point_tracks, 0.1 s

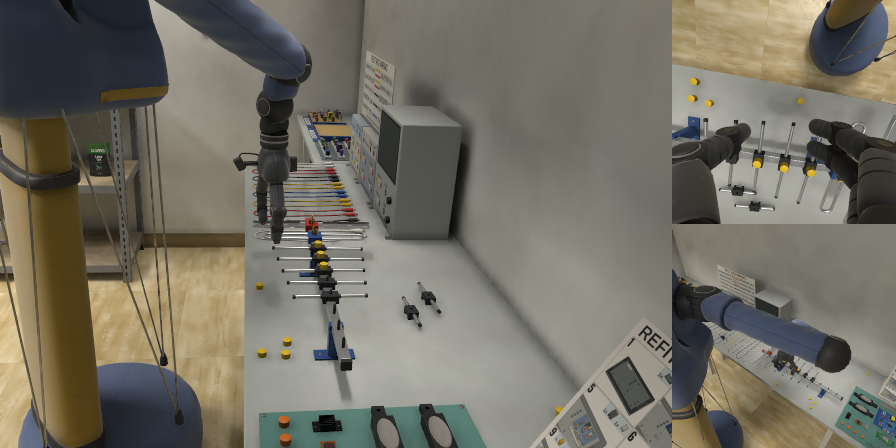R -140 1 1339, -6 93 35, -25 -36 90, 73, tips 0 -55 177, 15 40 171, -15 41 171. Base. Camera 676, 6 -93 -37
0: (272.6, 171.1, 1.296)
1: (274.9, 231.1, 1.297)
2: (268.5, 216.0, 1.381)
3: (0.000, -0.055, 0.177)
4: (0.015, 0.040, 0.171)
5: (-0.015, 0.041, 0.171)
base: (0.000, 0.000, 0.000)

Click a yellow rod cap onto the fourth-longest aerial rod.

0: (263.1, 180.0, 1.328)
1: (265.0, 236.9, 1.338)
2: (259.0, 224.5, 1.405)
3: (0.000, -0.045, 0.172)
4: (0.015, 0.030, 0.160)
5: (-0.015, 0.030, 0.160)
